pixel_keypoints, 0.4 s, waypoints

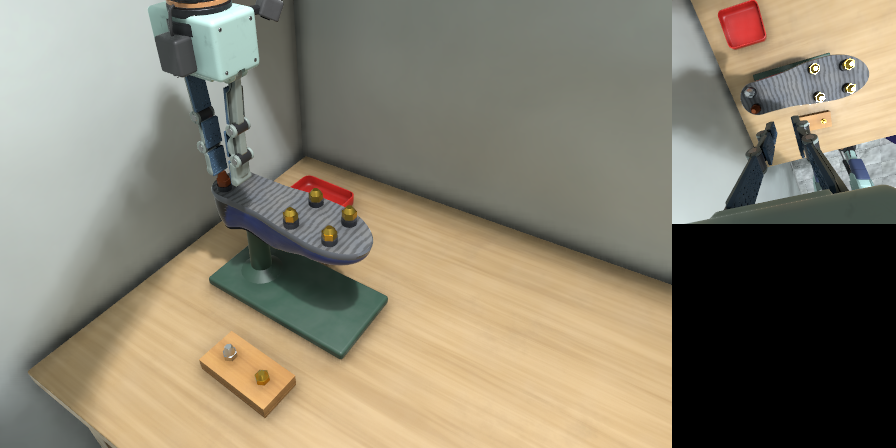R -135 -77 601, 1 77 64, 82 36 -44, 28. Base. Camera 580, -1 -77 -64

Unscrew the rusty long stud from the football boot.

R374265500 B512537500
